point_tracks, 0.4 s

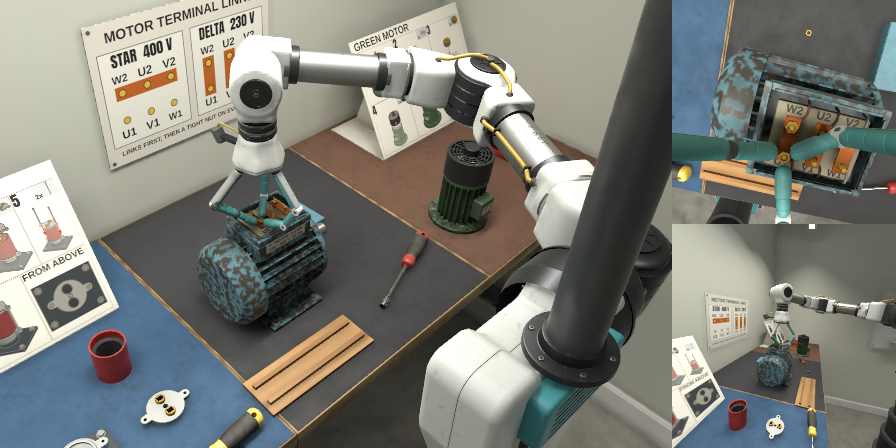R -131 12 1150, -5 76 65, 88 -28 39, 14, tips 0 -13 167, 11 7 167, -12 6 167. Base. Camera 947, 5 -76 -65
0: (258.4, 174.6, 1.073)
1: (251.4, 232.4, 1.144)
2: (269.3, 226.9, 1.157)
3: (0.000, -0.013, 0.167)
4: (0.011, 0.007, 0.167)
5: (-0.012, 0.006, 0.167)
base: (0.000, 0.000, 0.000)

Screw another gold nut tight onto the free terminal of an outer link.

0: (258.3, 174.2, 1.073)
1: (259.1, 235.7, 1.138)
2: (260.9, 223.0, 1.164)
4: (0.012, 0.007, 0.167)
5: (-0.013, 0.006, 0.167)
